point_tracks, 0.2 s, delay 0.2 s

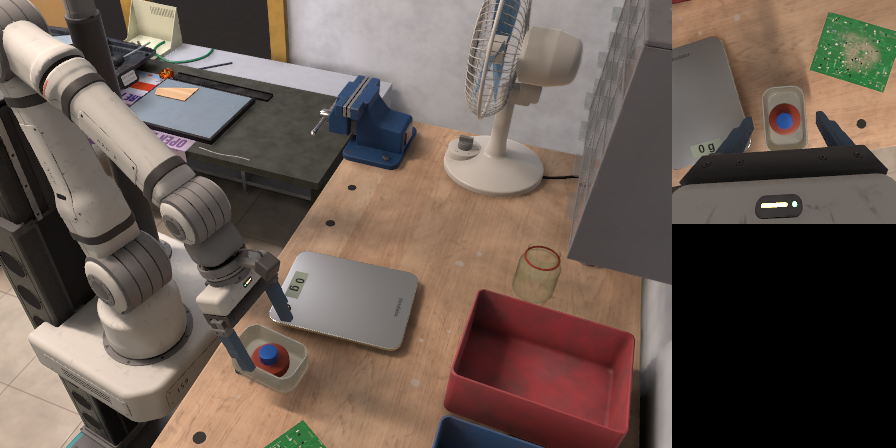R -102 165 870, 34 81 47, -48 58 -66, 90. Camera 769, 0 -75 -66
0: (229.7, 272.5, 0.813)
1: (285.1, 310.8, 0.906)
2: (242.9, 364.6, 0.833)

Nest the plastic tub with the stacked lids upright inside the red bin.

0: (231.8, 281.6, 0.826)
1: (285.6, 319.4, 0.917)
2: (245.6, 371.1, 0.847)
